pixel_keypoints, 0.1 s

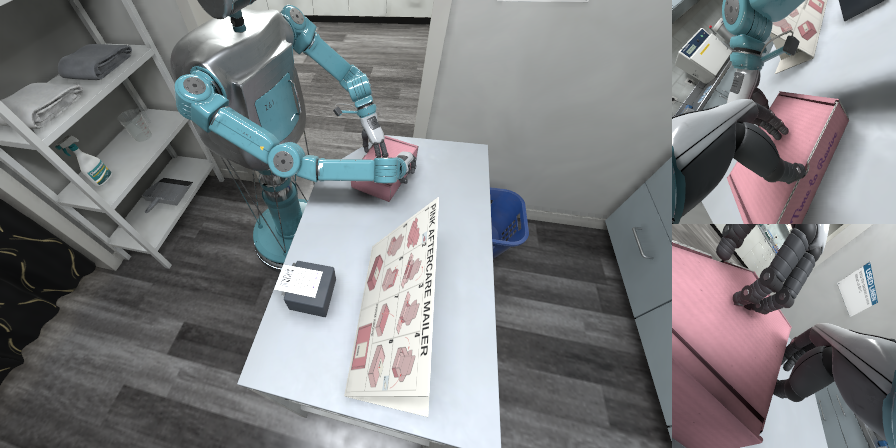R 244 -166 1064, 39 41 82, 40 -88 25, 25, tips 15 27 124, 21 66 125, 4 67 125. L 128 -243 1090, 6 57 82, -53 -68 51, 54, tips 16 -14 125, 21 -82 125, 4 -83 125. Base. Camera 833, -8 -59 -81

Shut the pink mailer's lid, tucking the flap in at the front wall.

R562395500t500499499i500500500m500499500 L536354502528386504542406500t499507500i501493500m500495501
